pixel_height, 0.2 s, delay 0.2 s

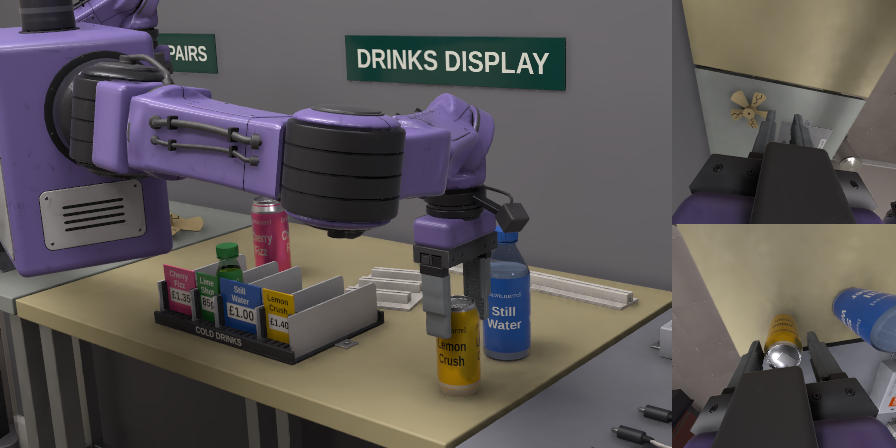R 117 404 1096, 0 100 0, 67 0 74, 63. L -339 251 1740, 0 100 1, -67 1 -74, 24. Base. Camera 494, -1 25 97, 100 6 0

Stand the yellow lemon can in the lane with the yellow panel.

R457316090500500500493 L146118243500500500500 B500500500
